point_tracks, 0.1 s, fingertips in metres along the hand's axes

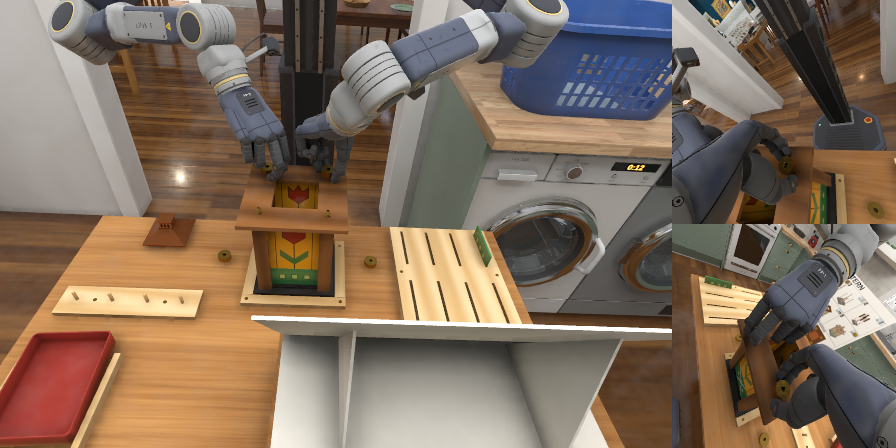R -123 -102 689, -5 74 67, 69 51 -51, 27, tips 15 26 124, 24 68 125, 6 68 125, -10 41 64, -22 39 57. L -13 -97 692, -6 74 66, 55 58 -60, 27, tips 15 -26 124, 23 -68 125, 6 -67 125, -10 -40 65, -21 -39 59. Base. Camera 577, 6 -74 -67
0: (261.4, 102.4, 0.608)
1: (258.6, 160.6, 0.701)
2: (274.5, 172.0, 0.677)
3 thumb: (0.015, 0.026, 0.124)
4 index: (0.024, 0.068, 0.125)
5 middle: (0.006, 0.068, 0.125)
6 ring: (-0.010, 0.041, 0.064)
7 little: (-0.022, 0.039, 0.057)
10: (331.4, 105.8, 0.612)
11: (334.9, 175.7, 0.678)
12: (320.7, 162.7, 0.706)
13 thumb: (0.015, -0.026, 0.124)
14 index: (0.023, -0.068, 0.125)
15 middle: (0.006, -0.067, 0.125)
16 ring: (-0.010, -0.040, 0.065)
17 little: (-0.021, -0.039, 0.059)
base: (0.000, 0.000, 0.000)

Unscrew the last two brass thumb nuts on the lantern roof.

0: (262.3, 102.9, 0.609)
1: (264.6, 160.6, 0.703)
2: (268.9, 173.2, 0.674)
3 thumb: (0.015, 0.028, 0.124)
4 index: (0.024, 0.064, 0.125)
5 middle: (0.006, 0.063, 0.125)
6 ring: (-0.010, 0.040, 0.066)
7 little: (-0.021, 0.039, 0.059)
10: (331.3, 105.9, 0.612)
11: (329.2, 175.7, 0.677)
12: (326.5, 162.8, 0.707)
13 thumb: (0.015, -0.029, 0.124)
14 index: (0.023, -0.065, 0.125)
15 middle: (0.006, -0.064, 0.125)
16 ring: (-0.010, -0.040, 0.066)
